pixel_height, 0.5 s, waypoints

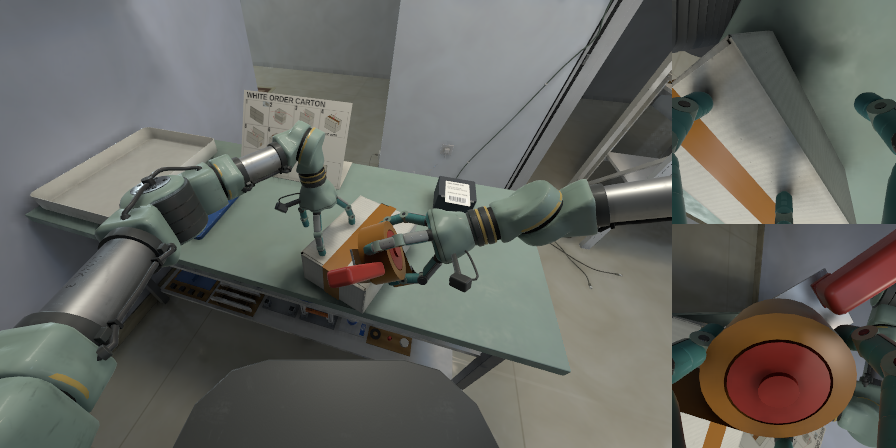R 85 383 303, -87 48 9, -38 -77 51, 99, tips 0 -62 146, 49 26 147, -48 27 146. L -26 513 472, 16 98 -11, -79 20 58, 130, tips 0 73 147, 64 -36 146, -63 -36 147. Base. Head 0 46. Camera 634, 0 72 69, 100 0 0

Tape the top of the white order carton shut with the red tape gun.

R426254177509472448485t500539494i456472484m545473484 L325233110501501503485t500501500i495509502m502502500 B500500500 E501500
